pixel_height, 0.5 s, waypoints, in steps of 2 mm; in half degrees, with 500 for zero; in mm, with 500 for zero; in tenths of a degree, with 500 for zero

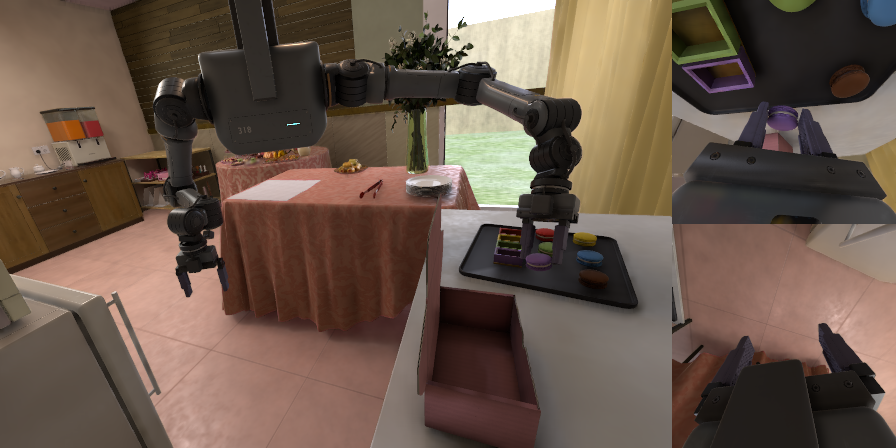R -424 456 749, 0 100 0, -99 0 -13, 94. L 378 329 544, -27 87 -42, 67 -14 -73, 43. Base. Camera 1184, -4 37 93, 99 11 0

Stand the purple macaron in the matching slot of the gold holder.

R206287364 L540241442480535471499 B500500500
